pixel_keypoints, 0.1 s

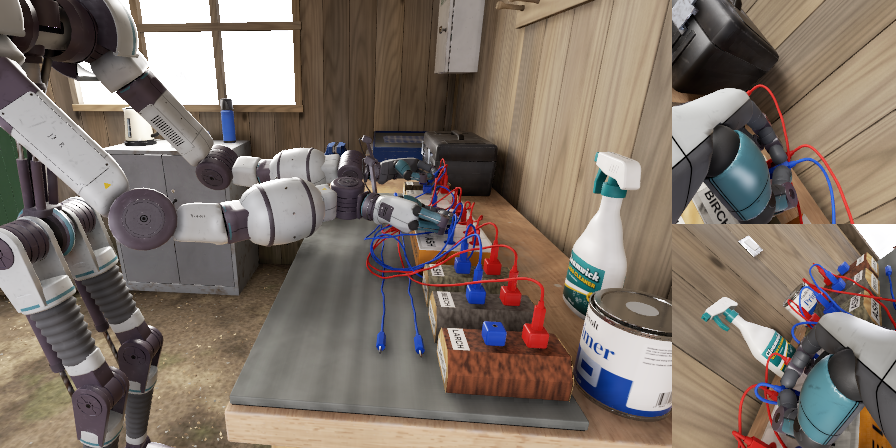R 253 -10 866, 98 15 9, 3 32 -95, 0, tips 24 47 133, 27 71 137, 9 56 79. L 289 -133 1168, 72 38 -58, -68 24 -69, 0, tips 25 -46 134, 27 -70 136, 9 -56 79. Base. Camera 377, 0 -94 -33

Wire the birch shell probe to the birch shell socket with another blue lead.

R560480504612491503615496503t504522486i504477484m500500500 L564413501596432501599431500t502478488i504522485m500500499 B500500500
